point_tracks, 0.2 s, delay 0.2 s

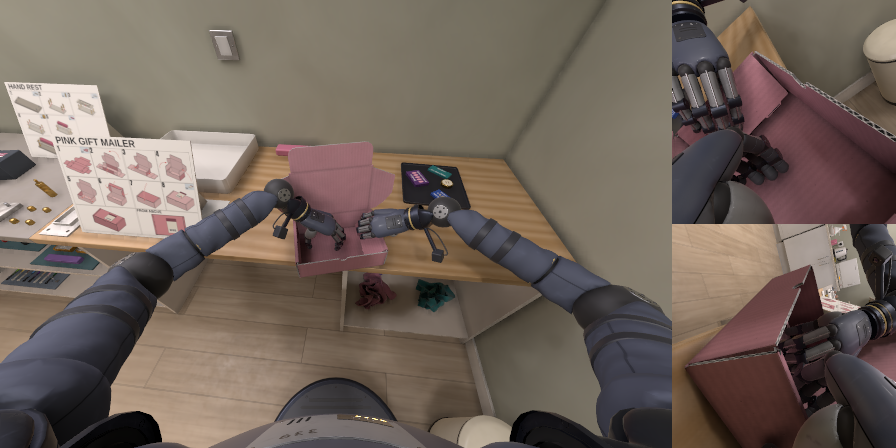R 109 28 687, -24 16 96, -96 10 -26, 37, tips 15 22 124, 21 75 126, 4 73 125, -12 71 122, -28 73 109. L -35 67 686, 1 65 76, -100 -3 3, 68, tips 16 -2 124, 20 -85 125, 4 -85 125, -12 -88 122, -27 -90 109. Base. Head 0 49. Camera 1374, 0 -66 -75
0: (389.3, 226.6, 0.572)
1: (379.1, 231.1, 0.694)
2: (362.0, 233.2, 0.679)
3: (0.015, 0.022, 0.124)
4: (0.021, 0.075, 0.126)
5: (0.004, 0.073, 0.125)
6: (-0.012, 0.071, 0.122)
7: (-0.028, 0.073, 0.109)
10: (321.4, 218.7, 0.595)
11: (309.2, 244.4, 0.687)
12: (337.7, 245.4, 0.684)
13: (0.016, -0.002, 0.124)
14: (0.020, -0.085, 0.125)
15: (0.004, -0.085, 0.125)
16: (-0.012, -0.088, 0.122)
17: (-0.027, -0.090, 0.109)
base: (0.000, 0.000, 0.000)
head: (-0.001, 0.849)

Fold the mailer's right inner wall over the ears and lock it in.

0: (388.9, 227.5, 0.575)
1: (376.5, 231.3, 0.696)
2: (365.3, 232.8, 0.686)
3: (0.016, 0.035, 0.121)
4: (0.020, 0.065, 0.123)
5: (0.004, 0.069, 0.124)
6: (-0.012, 0.068, 0.122)
7: (-0.028, 0.070, 0.109)
10: (321.7, 223.7, 0.607)
11: (309.6, 248.6, 0.698)
12: (336.7, 249.8, 0.696)
13: (0.016, -0.007, 0.125)
14: (0.021, -0.087, 0.126)
15: (0.004, -0.087, 0.126)
17: (-0.028, -0.090, 0.109)
